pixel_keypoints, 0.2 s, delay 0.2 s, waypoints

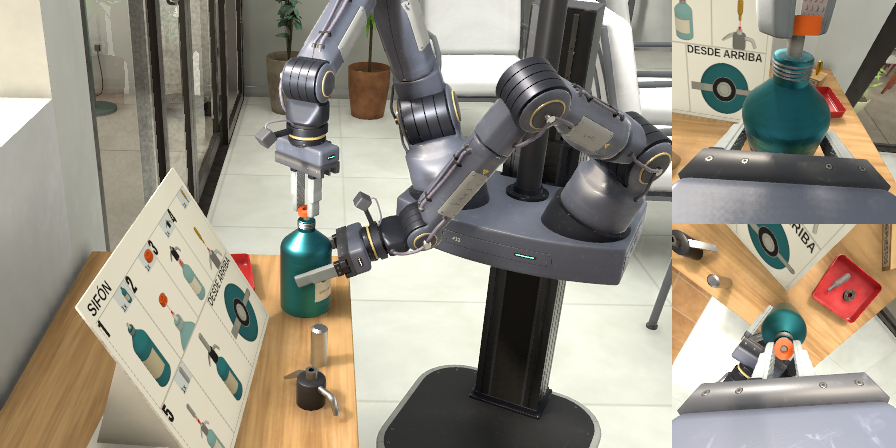R -52 -31 1393, -3 90 43, -72 -31 61, 25. L -60 76 1444, -94 33 12, -3 -43 90, 89. Base. Camera 773, 3 -90 -43

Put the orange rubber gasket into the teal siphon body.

R470382502477483504461474501 L528532501466545498466584504 B500500501
